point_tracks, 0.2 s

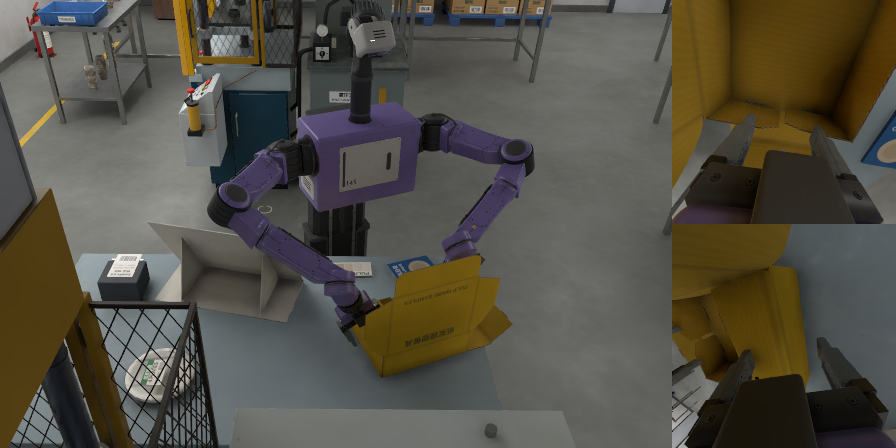R 88 290 1611, 38 68 63, -85 53 -5, 90. L 325 233 1691, -1 83 56, -37 -53 76, 79. Base. Camera 2047, 1 -83 -56
0: (351.4, 303.6, 1.535)
1: (384.5, 318.9, 1.614)
2: (350.3, 340.5, 1.608)
10: (453.9, 271.8, 1.623)
11: (440.1, 293.9, 1.729)
12: (458.0, 315.8, 1.653)
base: (0.000, 0.000, 0.000)

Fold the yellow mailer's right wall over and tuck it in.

0: (360.9, 303.1, 1.558)
1: (389.6, 324.9, 1.630)
2: (359.0, 341.7, 1.619)
10: (454.7, 275.0, 1.626)
11: (440.5, 296.4, 1.733)
12: (458.6, 318.8, 1.657)
